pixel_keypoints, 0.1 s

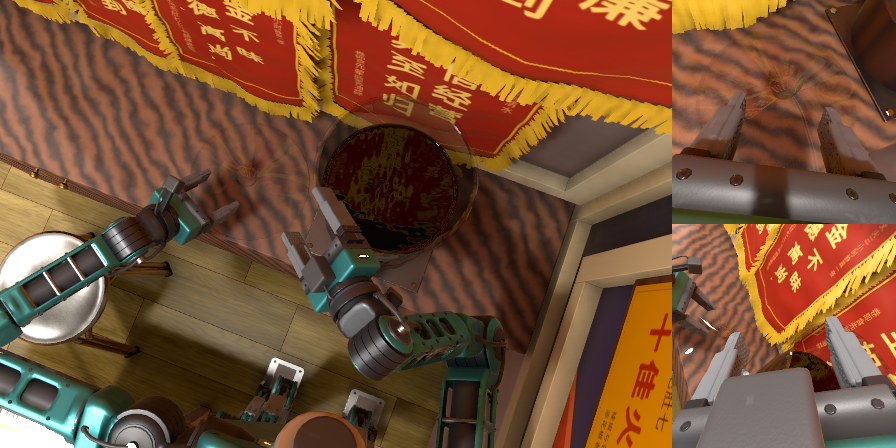R -37 -7 879, -43 -74 52, 51 -67 -54, 77. L -218 -57 1193, 56 -40 73, 67 74 -11, 70. Camera 1267, -1 -15 -99

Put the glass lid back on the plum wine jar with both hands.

R479602542439535549459468545 L333490500
